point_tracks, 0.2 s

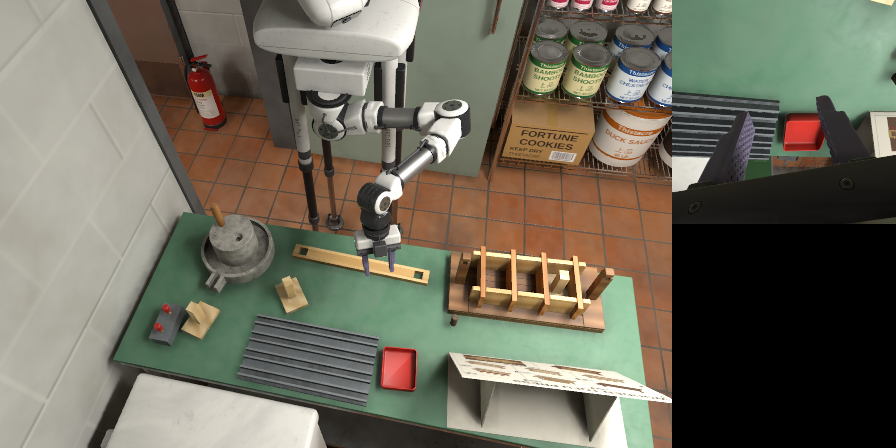R 114 118 1326, 10 80 60, 99 -16 5, 54. Base. Camera 1321, -6 -57 -82
0: (375.7, 231.8, 1.255)
1: (364.3, 269.9, 1.325)
2: (391.9, 265.2, 1.328)
base: (0.000, 0.000, 0.000)

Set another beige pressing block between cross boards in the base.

0: (353.5, 233.4, 1.261)
1: (344.2, 271.2, 1.332)
2: (371.4, 265.2, 1.338)
